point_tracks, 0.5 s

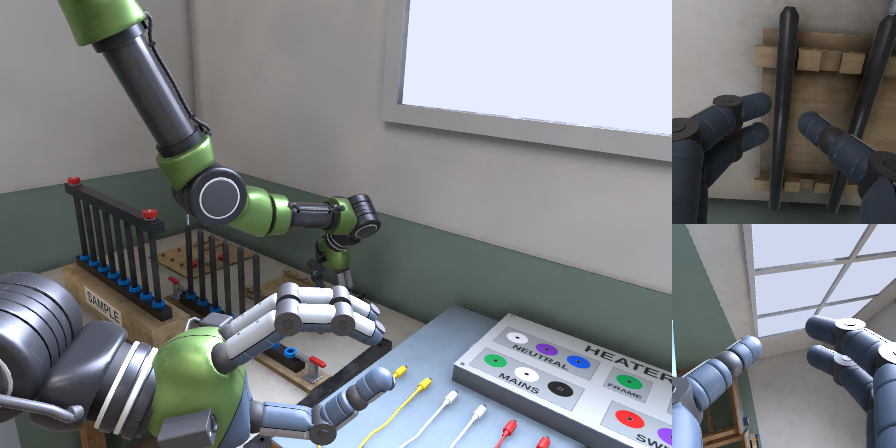R 19 90 336, 97 -23 -1, -22 -91 -35, 30, tips 0 -24 146, 12 23 147, -12 23 147. L -13 177 1152, -5 94 33, -75 -25 61, 18, tips 0 18 145, 12 -17 147, -12 -17 146. Base. Camera 619, 3 -94 -34
0: (194.0, 393.2, 0.337)
1: (370.0, 382.3, 0.344)
2: (355.5, 322.8, 0.327)
3: (0.000, -0.024, 0.146)
4: (0.012, 0.023, 0.147)
5: (-0.012, 0.023, 0.147)
10: (331.9, 251.1, 1.112)
11: (323.7, 295.1, 1.164)
12: (335.7, 300.7, 1.141)
13: (0.000, 0.018, 0.145)
14: (0.012, -0.017, 0.147)
15: (-0.012, -0.017, 0.146)
base: (0.000, 0.000, 0.000)

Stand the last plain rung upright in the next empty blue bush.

0: (194.4, 393.5, 0.337)
1: (370.4, 382.6, 0.344)
2: (355.9, 323.1, 0.327)
10: (331.1, 256.1, 1.118)
11: (323.8, 299.9, 1.169)
12: (336.0, 305.3, 1.146)
13: (0.000, 0.019, 0.146)
14: (0.012, -0.016, 0.146)
15: (-0.012, -0.018, 0.146)
